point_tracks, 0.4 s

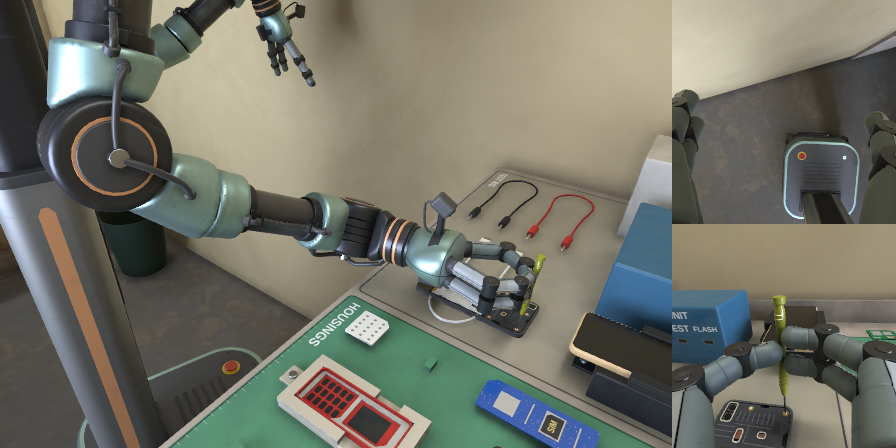R 225 69 509, 87 28 -42, -50 43 -75, 0, tips 0 -10 130, 12 6 131, -12 7 131. L -99 -358 1065, 31 69 65, 54 43 -72, 126, tips 0 75 145, 12 -74 147, -12 -74 147. Base. Camera 398, 0 -86 -51
0: (432.1, 251.6, 0.559)
1: (534.5, 278.9, 0.516)
2: (531.5, 288.2, 0.501)
3: (0.000, -0.010, 0.130)
4: (0.012, 0.006, 0.131)
5: (-0.012, 0.007, 0.131)
10: (273.6, 23.0, 0.986)
11: (308.9, 78.9, 1.012)
12: (279.7, 67.1, 1.117)
13: (0.000, 0.075, 0.145)
14: (0.012, -0.074, 0.147)
15: (-0.012, -0.074, 0.147)
base: (0.000, 0.000, 0.000)

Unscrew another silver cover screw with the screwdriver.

0: (426.6, 271.6, 0.525)
1: (531.1, 279.3, 0.519)
2: (534.9, 290.0, 0.502)
3: (0.000, 0.006, 0.121)
4: (0.012, -0.012, 0.116)
5: (-0.012, -0.012, 0.113)
10: (273.8, 23.0, 0.987)
11: (309.1, 79.0, 1.012)
12: (279.8, 67.1, 1.117)
